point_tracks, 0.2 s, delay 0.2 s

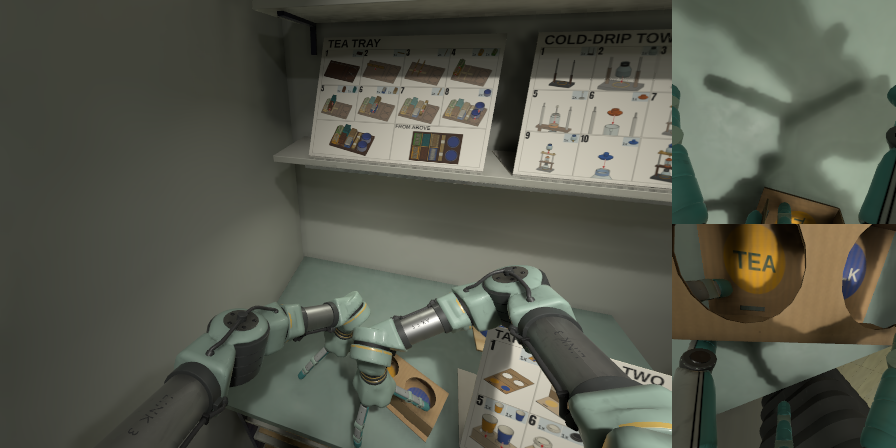R 97 447 606, 11 87 49, 39 41 -82, 142, tips 0 -79 148, 100 57 124, -71 41 146. L -8 392 741, -19 78 60, -11 -63 77, 142, tips 0 109 127, 96 -55 129, -96 -54 129. Base. Camera 750, 0 -84 -54
0: (372.8, 378.3, 0.548)
1: (359.1, 375.4, 0.673)
2: (394.1, 444.0, 0.539)
3: (0.000, -0.079, 0.148)
4: (0.100, 0.057, 0.124)
5: (-0.071, 0.041, 0.146)
10: (340.3, 334.1, 0.669)
11: (329.7, 328.6, 0.804)
12: (335.2, 385.2, 0.678)
13: (0.000, 0.109, 0.127)
14: (0.096, -0.055, 0.129)
15: (-0.096, -0.054, 0.129)
base: (0.000, 0.000, 0.000)

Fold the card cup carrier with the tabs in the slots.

0: (376.0, 376.6, 0.553)
1: (362.9, 373.8, 0.678)
2: (394.9, 443.2, 0.542)
3: (0.000, -0.080, 0.147)
4: (0.093, 0.061, 0.128)
10: (341.1, 339.1, 0.668)
11: (327.1, 330.9, 0.802)
12: (333.0, 388.7, 0.682)
13: (0.000, 0.109, 0.128)
14: (0.096, -0.055, 0.128)
15: (-0.078, -0.044, 0.140)
